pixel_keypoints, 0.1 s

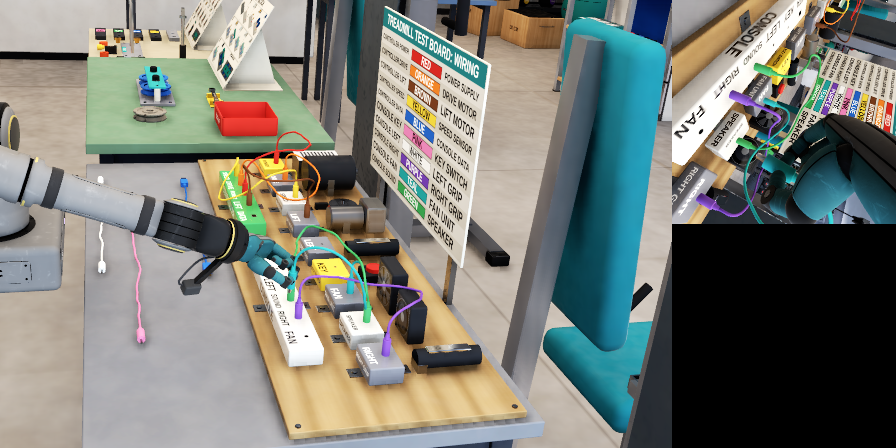R -58 86 1344, 81 59 6, 19 -34 92, 1, tips 16 29 89, 15 47 91, 5 38 53. Base. Camera 1542, 7 -92 -38

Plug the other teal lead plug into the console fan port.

R413560520475629523477622519t502520488i504481486m500500500 B500500500
